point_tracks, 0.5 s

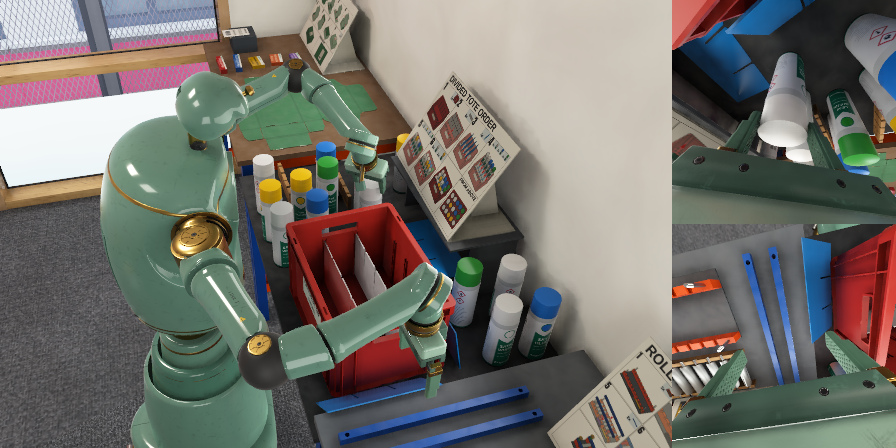R 155 271 1181, 1 77 64, -31 -60 73, 110. L 99 -109 1772, 16 47 87, -91 -27 31, 63. Base. Camera 1264, 1 -77 -64
0: (421.0, 323.5, 1.104)
1: (430.9, 392.8, 1.134)
2: (402.9, 340.1, 1.229)
10: (364.7, 161.3, 1.668)
11: (356.1, 181.1, 1.785)
12: (383.1, 188.5, 1.759)
base: (0.000, 0.000, 0.000)

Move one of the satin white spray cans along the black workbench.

0: (420.4, 323.6, 1.104)
1: (430.4, 392.9, 1.133)
2: (402.5, 340.1, 1.228)
10: (365.6, 119.3, 1.588)
11: (358.5, 143.2, 1.704)
12: (383.4, 149.2, 1.681)
